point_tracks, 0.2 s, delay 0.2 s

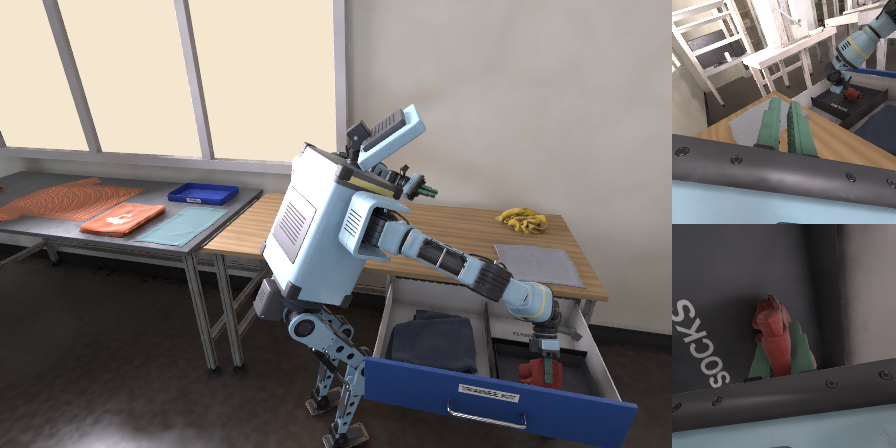R 650 473 1187, -2 99 -12, -25 -12 -96, 13. L 398 -125 1580, 71 34 -62, -61 74 -30, 9. Base. Camera 1031, -3 -90 -44
0: (544.6, 336.7, 1.202)
1: (544.9, 375.5, 1.203)
2: (547.9, 378.3, 1.171)
10: (408.1, 184.3, 1.654)
11: (430.4, 195.0, 1.576)
12: (434.2, 189.9, 1.585)
base: (0.000, 0.000, 0.000)

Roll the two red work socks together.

0: (543.3, 339.7, 1.209)
1: (544.3, 378.8, 1.205)
2: (546.8, 380.9, 1.178)
10: (408.0, 184.3, 1.654)
11: (430.4, 195.0, 1.576)
12: (434.2, 189.9, 1.585)
